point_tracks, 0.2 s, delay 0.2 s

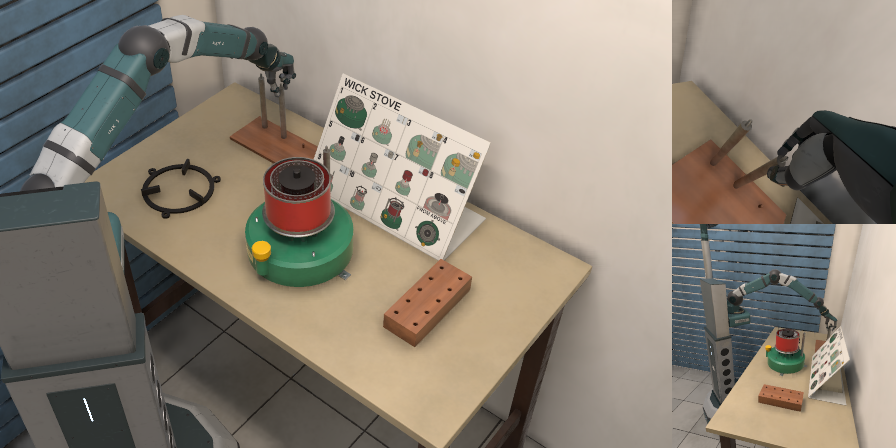R -141 -348 2153, 2 69 72, 56 -60 57, 9, tips 15 31 125, 16 64 125, 7 44 74. Base. Camera 1427, 0 -71 -70
0: (277.1, 48.3, 2.066)
1: (277.0, 90.5, 2.145)
2: (283.6, 84.8, 2.161)
3: (0.015, 0.031, 0.125)
4: (0.016, 0.064, 0.125)
5: (0.007, 0.044, 0.074)
base: (0.000, 0.000, 0.000)

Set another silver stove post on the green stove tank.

0: (277.1, 48.3, 2.066)
1: (277.8, 89.8, 2.147)
2: (282.8, 85.5, 2.159)
3: (0.015, 0.034, 0.125)
4: (0.016, 0.060, 0.125)
5: (0.007, 0.043, 0.073)
